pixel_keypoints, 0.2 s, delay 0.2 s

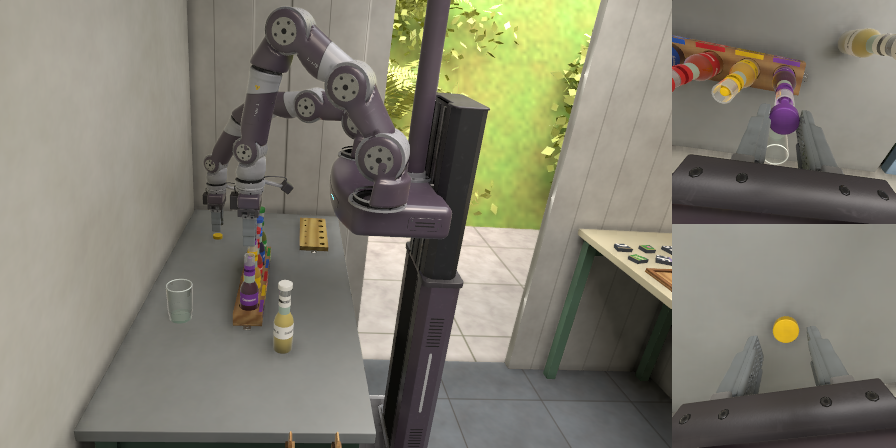R -413 2 1697, -7 92 38, 6 39 -92, 50. L -212 34 1197, -7 92 39, 7 39 -92, 31. Base. Camera 744, 8 -92 -39

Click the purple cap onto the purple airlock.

R381451499 L414454501413528505415518498 B500500500
